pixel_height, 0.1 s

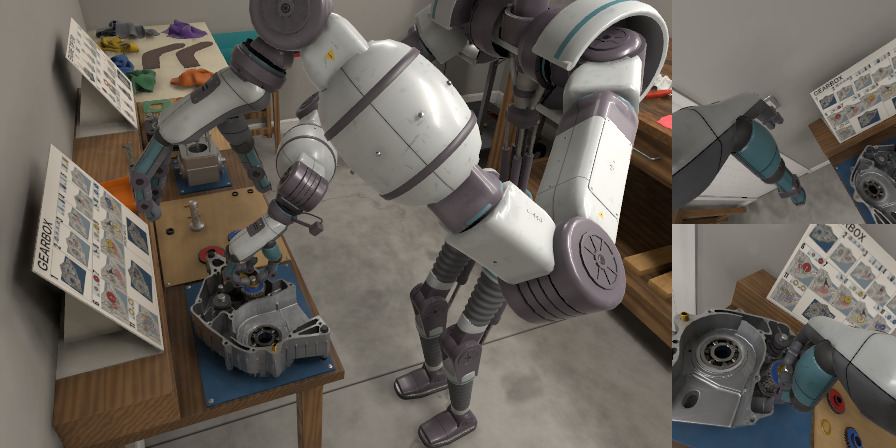R -163 795 807, -4 100 -2, -94 -5 -35, 3, tips 24 41 133, 27 75 135, 9 55 93. L -156 375 548, 0 100 0, 94 0 35, 119, tips 22 14 152, 30 -130 154, 6 -130 154. Base. Camera 895, 2 61 79, 100 -3 0

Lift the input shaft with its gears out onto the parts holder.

R252282099500500500499t500500499i500500499m500500500 L207190521 B500500500
